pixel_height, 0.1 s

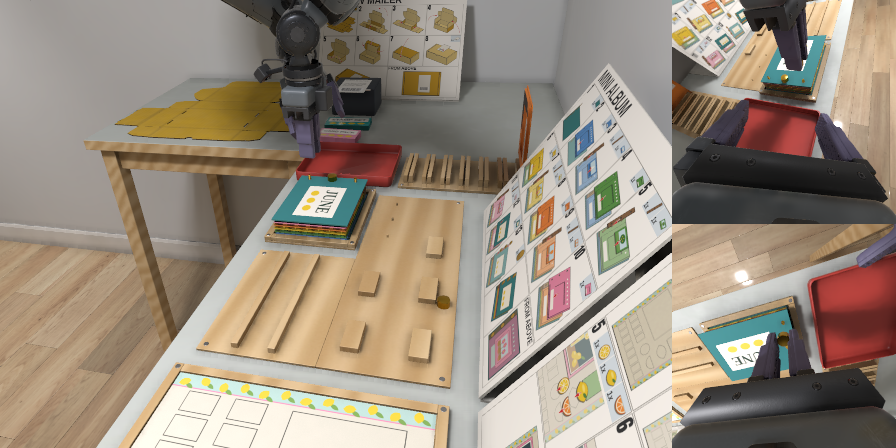R -68 365 882, 0 100 0, 33 0 94, 17. L -59 356 1004, 23 55 -80, -91 40 2, 94. Base. Camera 463, -3 52 86, 100 5 0

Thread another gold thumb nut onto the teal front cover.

R309151091500500500493 L315120107500500500500 B500500500
